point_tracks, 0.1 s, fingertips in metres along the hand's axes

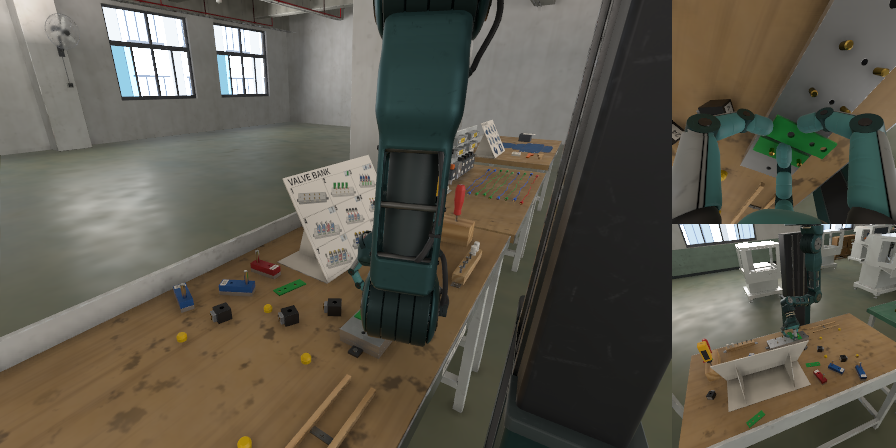R 92 165 766, -1 92 39, 82 23 -53, 32, tips 0 -23 135, 22 13 137, -22 12 137. Base. Camera 493, 1 -93 -38
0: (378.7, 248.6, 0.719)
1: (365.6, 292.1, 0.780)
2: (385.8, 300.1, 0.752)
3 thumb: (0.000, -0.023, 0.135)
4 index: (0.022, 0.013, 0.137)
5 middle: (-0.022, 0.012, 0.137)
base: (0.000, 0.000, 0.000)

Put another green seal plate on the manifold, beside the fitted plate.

0: (378.2, 250.1, 0.722)
1: (367.8, 294.6, 0.778)
2: (382.4, 300.4, 0.757)
3 thumb: (0.000, -0.021, 0.134)
4 index: (0.014, 0.009, 0.132)
5 middle: (-0.014, 0.007, 0.132)
